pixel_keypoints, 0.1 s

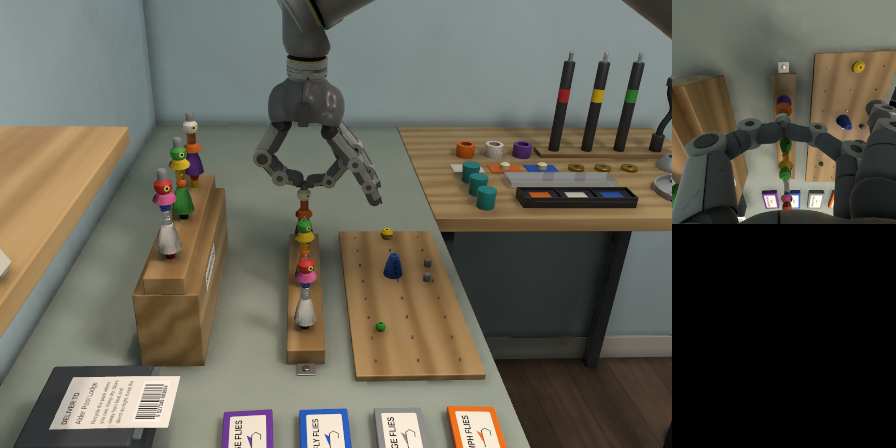R -49 -58 1022, -4 89 46, 100 5 -1, 3, tips 0 -15 153, 30 109 168, 0 12 155, -30 109 168. Camera 538, 2 -89 -45

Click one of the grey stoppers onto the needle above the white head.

R468342503463451503474451502t500502504i500503498m500493502r500504498
